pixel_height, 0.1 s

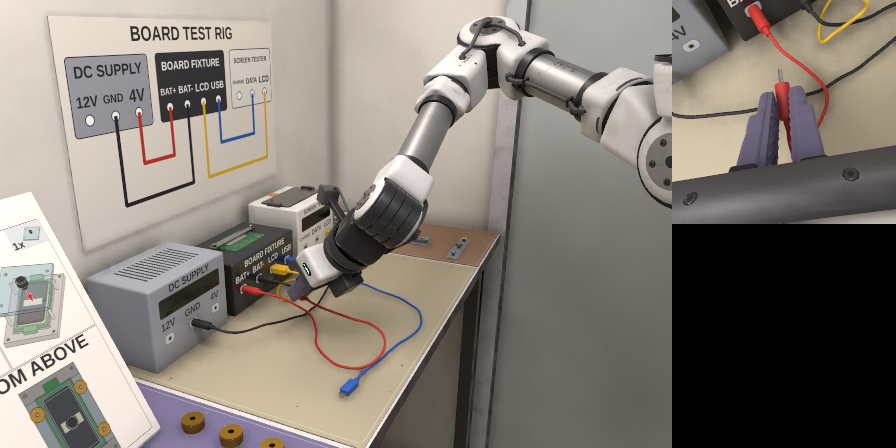R -53 360 770, -51 69 51, 70 0 71, 10. Base. Camera 430, 0 32 95, 100 0 0

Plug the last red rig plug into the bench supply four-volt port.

R278294070500480501490 B500500500
